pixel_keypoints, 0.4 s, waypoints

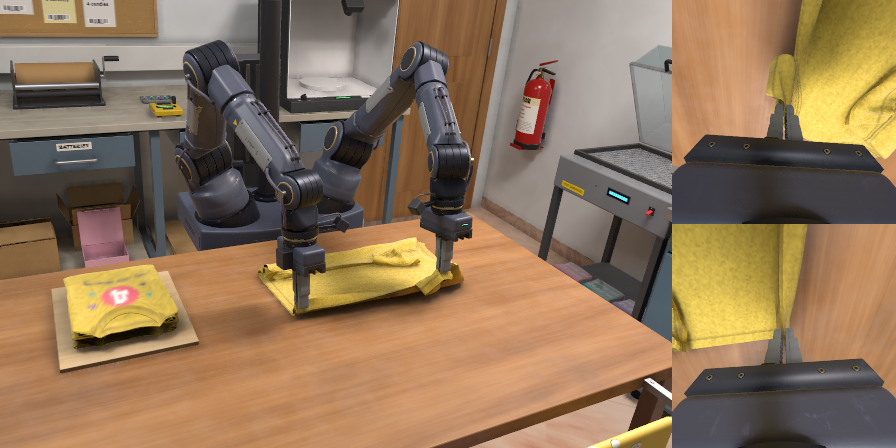R -67 149 1183, 0 95 31, 52 26 -81, 4. L 228 87 1288, 0 95 31, -52 -27 81, 3. Base. Camera 672, 7 -91 -42

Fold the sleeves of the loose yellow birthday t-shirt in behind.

R459518514459603508467610504 L601462517598542507603545511 B500500500
